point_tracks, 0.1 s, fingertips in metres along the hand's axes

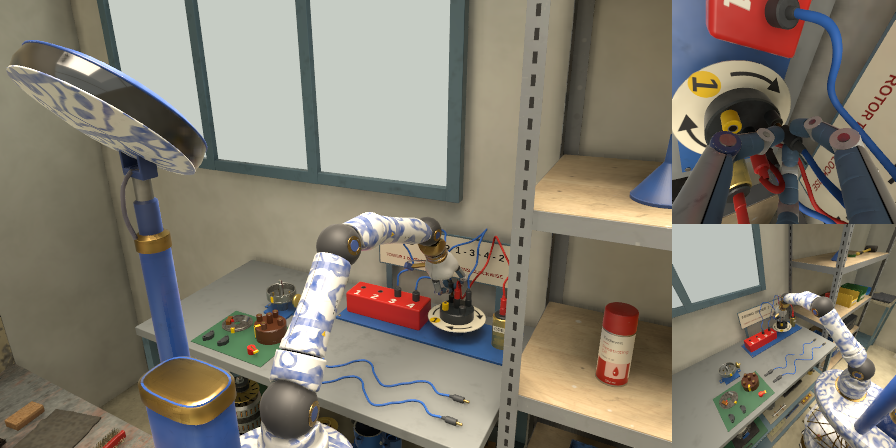R 328 181 1548, 38 65 66, 61 -71 35, 12, tips 0 -8 144, 16 6 146, -9 13 146. Base. Camera 879, -5 -93 -36
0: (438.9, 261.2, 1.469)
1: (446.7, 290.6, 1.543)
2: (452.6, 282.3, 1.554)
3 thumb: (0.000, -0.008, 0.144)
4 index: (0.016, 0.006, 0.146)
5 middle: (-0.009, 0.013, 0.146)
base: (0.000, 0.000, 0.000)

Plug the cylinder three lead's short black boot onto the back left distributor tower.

0: (439.4, 265.0, 1.469)
1: (448.0, 292.9, 1.544)
2: (451.8, 287.7, 1.551)
3 thumb: (0.000, -0.001, 0.141)
4 index: (-0.003, -0.001, 0.137)
5 middle: (0.004, -0.002, 0.137)
